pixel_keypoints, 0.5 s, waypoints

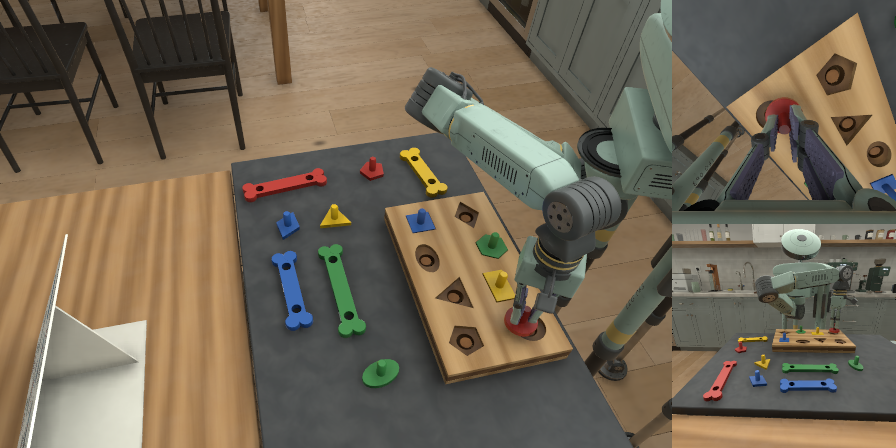R 313 142 838, 0 66 75, -93 -28 25, 14. Base. Camera 822, -1 -66 -75

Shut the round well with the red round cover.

R722566513708634513690626511 B500500500
